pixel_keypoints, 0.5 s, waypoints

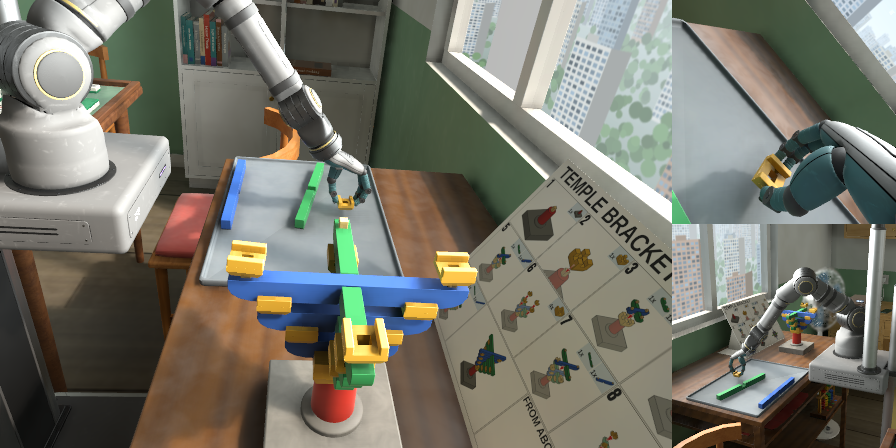R 20 -52 974, -10 86 51, 99 2 16, 28, tips 13 20 104, 20 60 105, 5 60 105. Base. Camera 493, 10 -86 -51

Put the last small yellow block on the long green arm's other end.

R519322365503419375521420372t501510498i500494499m500495499 B500500500
